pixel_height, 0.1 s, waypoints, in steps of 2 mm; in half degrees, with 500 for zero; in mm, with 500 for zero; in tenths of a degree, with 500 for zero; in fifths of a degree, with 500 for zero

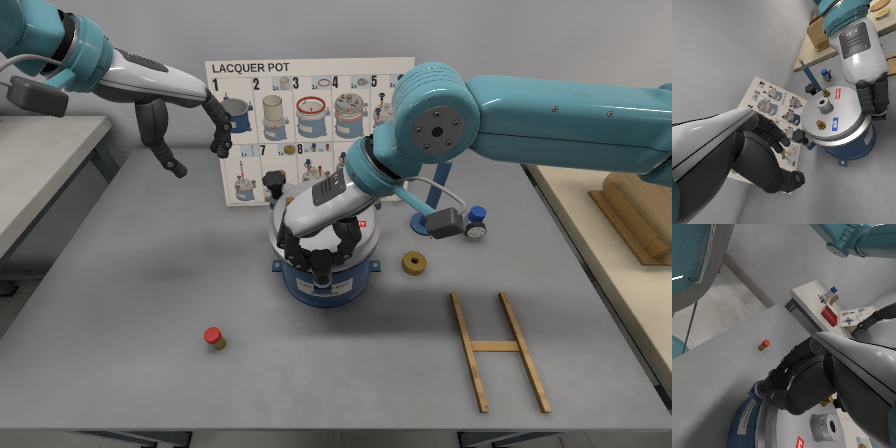R -19 338 224, 1 100 1, -100 1 -7, 27, tips 16 26 124, 21 69 125, 4 67 125. L -178 248 323, 0 100 0, -70 0 -72, 42, tips 15 -18 125, 21 -75 125, 4 -75 125. Base. Head 0 50. Camera 1281, 0 77 64, 100 0 0

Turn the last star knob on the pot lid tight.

R320257472499586501485t504537484i499474490m501488495 L199156516500501500501t500501500i500499500m500500500 B500500500 E500498
